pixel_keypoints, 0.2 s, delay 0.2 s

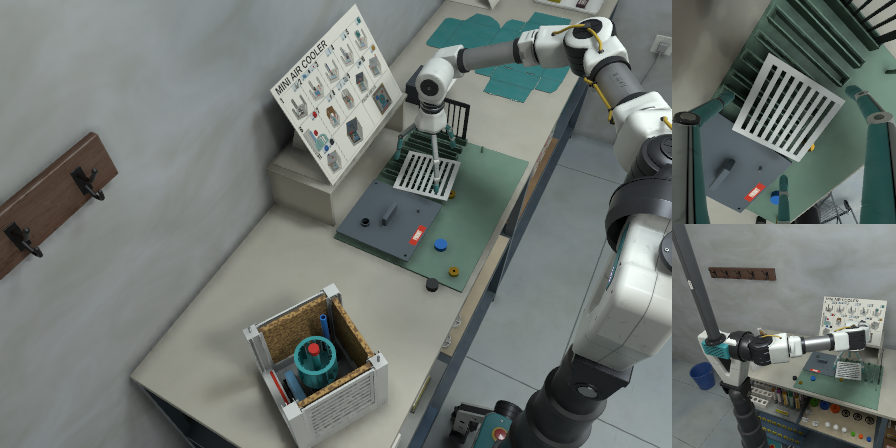R 261 -175 1582, 7 63 78, 93 25 -28, 175, tips 0 -90 200, 91 53 196, -91 52 196. Base. Camera 1217, -7 -63 -78

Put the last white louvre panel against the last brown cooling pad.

R592373515t500499500i500499501m501500501 B500500500
